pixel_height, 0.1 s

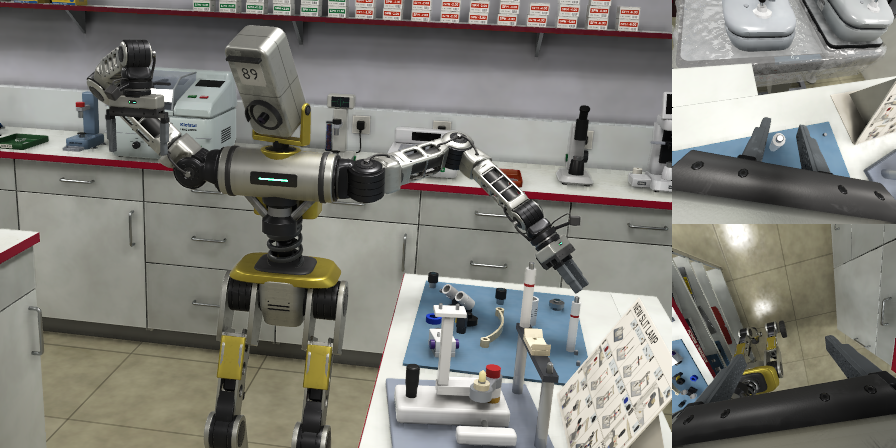R -432 363 1806, 0 100 0, -99 0 16, 110. L 616 665 1845, 59 71 -39, -56 0 -83, 37. Base. Camera 846, 1 28 96, 100 -4 0

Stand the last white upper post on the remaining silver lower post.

L578286176 B500500500
